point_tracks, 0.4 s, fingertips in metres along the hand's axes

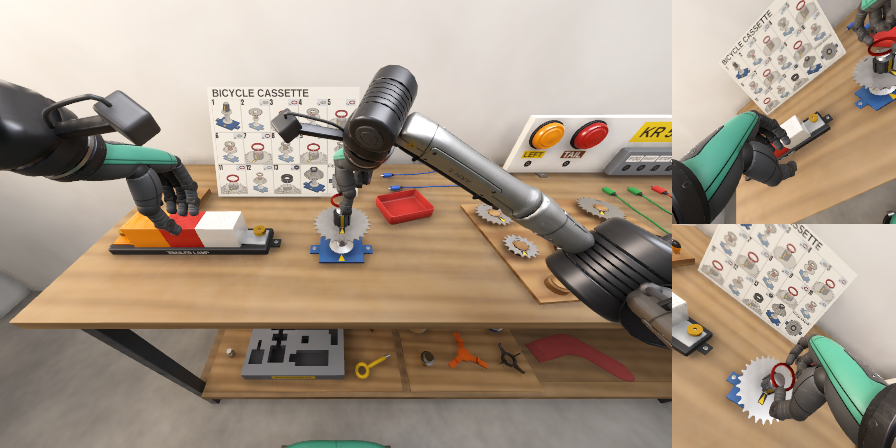R 11 -43 435, -7 74 67, -8 -68 73, 24, tips 16 20 107, 16 72 108, 7 45 63, -10 42 56, -22 42 51. L -234 -10 338, -1 73 68, 0 68 -73, 26, tips 15 -26 124, 21 -68 125, 4 -67 125, -12 -68 122, -28 -70 109. Base. Head 0 33. Camera 1275, 0 -75 -67
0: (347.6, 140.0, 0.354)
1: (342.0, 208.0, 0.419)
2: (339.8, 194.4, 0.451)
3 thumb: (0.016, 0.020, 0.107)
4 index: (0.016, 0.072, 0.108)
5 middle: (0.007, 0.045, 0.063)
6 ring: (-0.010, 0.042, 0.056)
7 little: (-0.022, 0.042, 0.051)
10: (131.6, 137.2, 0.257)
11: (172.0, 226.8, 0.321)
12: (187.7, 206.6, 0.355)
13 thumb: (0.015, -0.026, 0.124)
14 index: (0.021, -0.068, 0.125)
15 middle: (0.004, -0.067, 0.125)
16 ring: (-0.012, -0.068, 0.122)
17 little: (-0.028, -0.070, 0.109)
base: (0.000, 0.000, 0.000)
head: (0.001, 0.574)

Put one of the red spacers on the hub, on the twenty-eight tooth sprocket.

0: (348.0, 142.9, 0.356)
1: (342.1, 207.7, 0.426)
2: (340.6, 198.7, 0.447)
3 thumb: (0.016, 0.025, 0.106)
4 index: (0.017, 0.067, 0.107)
7 little: (-0.021, 0.041, 0.052)
10: (131.3, 136.9, 0.256)
11: (171.9, 226.6, 0.321)
12: (187.5, 206.5, 0.355)
14 index: (0.021, -0.067, 0.125)
15 middle: (0.004, -0.066, 0.125)
